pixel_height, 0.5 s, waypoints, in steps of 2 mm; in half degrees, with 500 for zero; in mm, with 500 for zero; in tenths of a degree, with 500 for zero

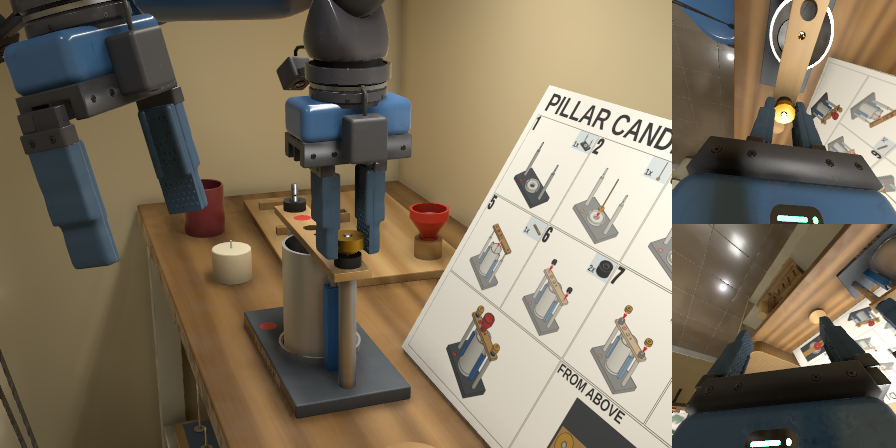R -125 172 522, 24 97 -6, 37 -3 93, 94. L 10 248 696, 0 100 0, 93 0 36, 27. Base. Camera 1254, 0 32 95, 100 0 0

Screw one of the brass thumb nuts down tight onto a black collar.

R141217541 L346238503500637500494 B500500500
